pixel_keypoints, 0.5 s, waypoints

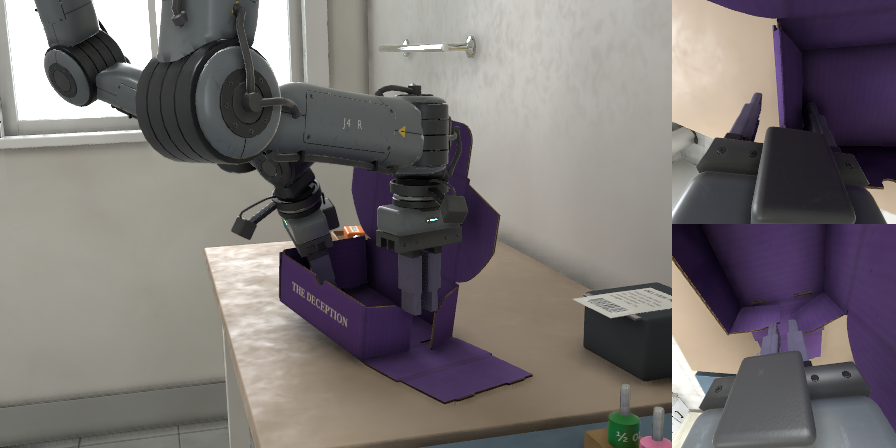R 104 96 1011, 3 98 21, 85 -13 50, 15. L -24 78 1210, 21 83 52, 31 45 -84, 60. Base. Camera 1182, -3 -98 -21

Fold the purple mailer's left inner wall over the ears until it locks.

R579478501569623501591616501 L462477466481586498502525474 B500500500
